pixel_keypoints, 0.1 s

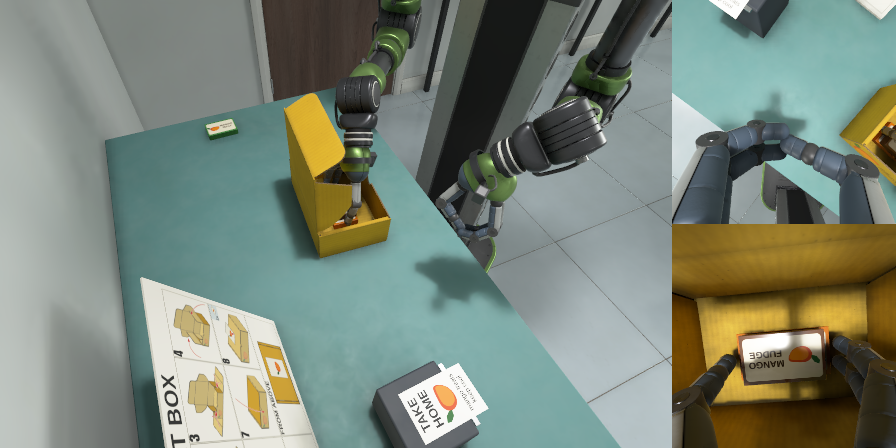R 9 -57 909, -27 66 70, -32 -75 58, 106, tips 0 -62 145, 12 61 147, -12 61 147. L 222 17 706, -21 80 56, -82 -45 34, 0, tips 0 5 128, 12 -4 130, -12 -3 130. Base. Camera 714, 2 -62 -78

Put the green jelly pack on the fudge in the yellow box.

R520397496514491493495429498t500499500i500500500m500500500 Lt500499500i500501500m500501500 B500500500
